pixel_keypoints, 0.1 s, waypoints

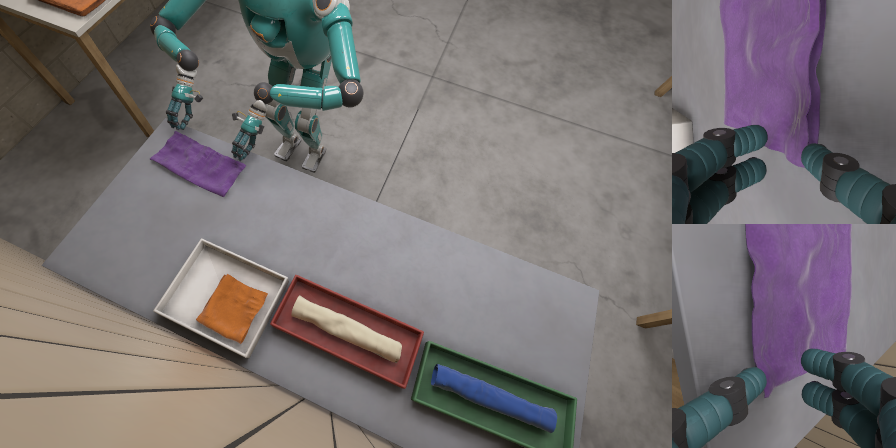R -599 -378 1337, -26 93 27, -27 20 -94, 21, tips 0 -20 146, 12 19 147, -12 19 146. L -348 -253 1286, -42 85 31, 26 -21 94, 21, tips 0 20 145, 12 -18 146, -12 -18 146. Base. Camera 1116, 2 -42 -91

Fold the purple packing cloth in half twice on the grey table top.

R348303499346352495341351503t500501500i500499500m500499500 L415350499407396496402396504t500500500i500500500m500500500 B501500500
